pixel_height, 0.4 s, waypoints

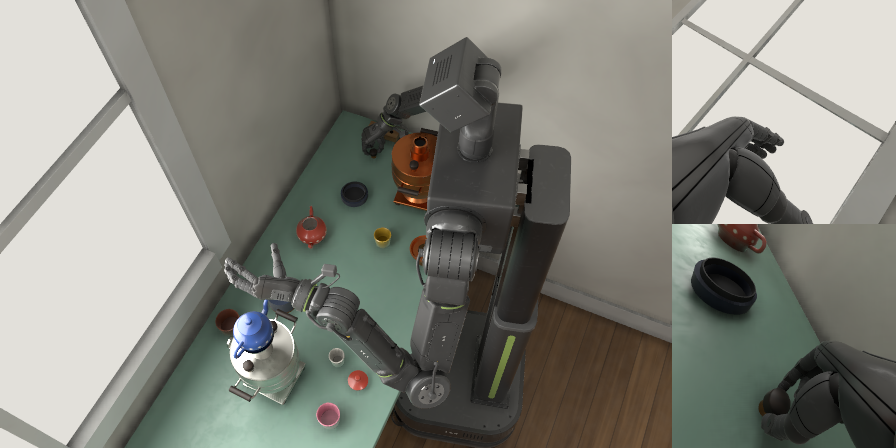R -32 1722 1376, 0 100 0, -98 0 -21, 15, tips 13 19 104, 13 58 105, 5 37 62, -9 34 56, -18 33 50. L -266 1109 643, -51 -2 86, 82 30 50, 81, tips 13 10 103, 18 -89 104, 3 -90 105, -11 -90 102, -24 -88 86. Base. Camera 1748, -8 84 54, 100 9 0

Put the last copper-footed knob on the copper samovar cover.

R372151026500500500485t500509498i501491498m500500498r500500498l501500499 L251255639 B500500500
